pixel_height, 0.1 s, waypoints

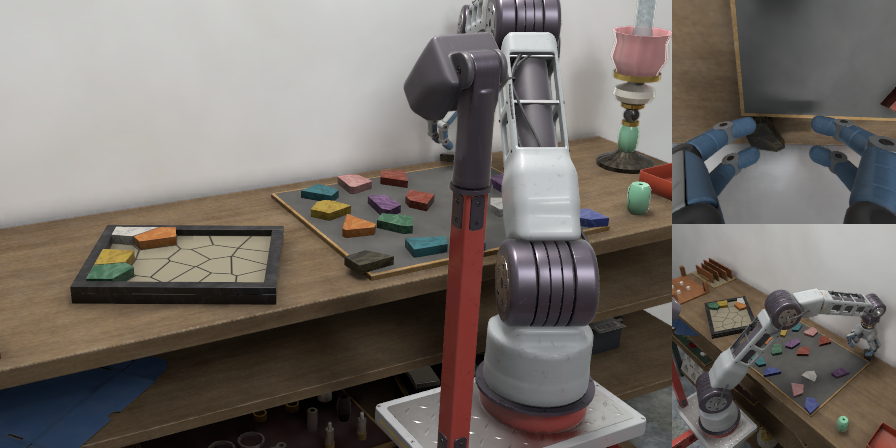R 261 564 1830, -11 99 6, -85 -6 -53, 56, tips 19 -36 136, 18 36 136, -18 36 135, -18 -36 135. Camera 620, 0 38 93, 100 -1 0

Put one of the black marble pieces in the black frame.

R465146042501490499499t500500500i500501500m500500500r500500500
